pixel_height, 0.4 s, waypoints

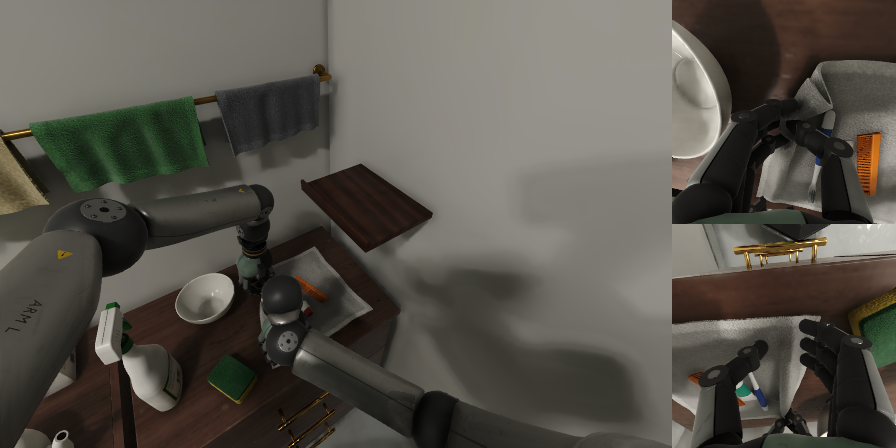R -121 667 301, -10 99 7, -83 -4 -55, 37, tips 0 -28 145, 23 26 147, 0 26 147, -23 26 146. L -230 665 469, -16 99 -3, 82 15 55, 2, tips 0 11 144, 23 6 144, 0 -9 147, -23 2 144. Base. Head -8 42. Camera 706, 0 67 74, 100 0 0

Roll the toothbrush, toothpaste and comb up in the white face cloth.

R293323063505493496499t500500500i500500500m500500500r500501500 L256283045502500485498t500487494i500502499m500510496r500502499 B500500500
